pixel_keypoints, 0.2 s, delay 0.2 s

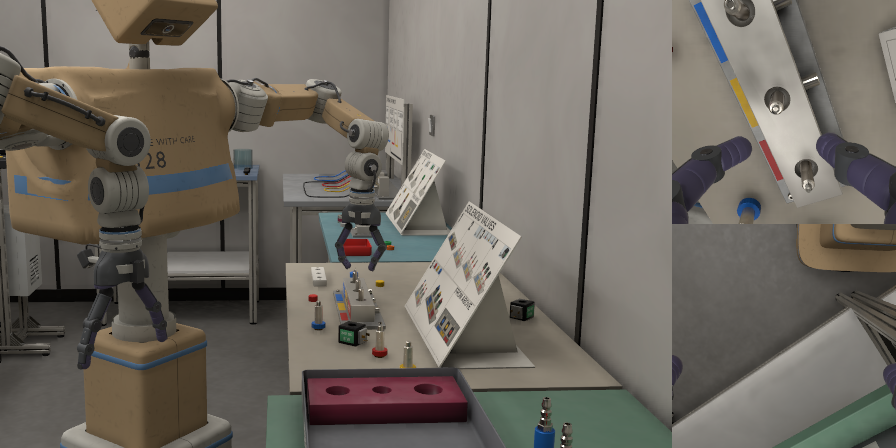R -314 181 1223, -1 98 18, 57 -14 81, 126, tips 0 -74 146, 0 74 147. L 56 95 1951, -3 98 21, 96 8 -25, 41, tips 0 29 146, 0 -29 147. Base. Camera 1426, 1 -98 -19

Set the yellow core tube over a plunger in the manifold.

R287562500i500500500 L534484450547564450517560451t500500500i500500500 B500500500
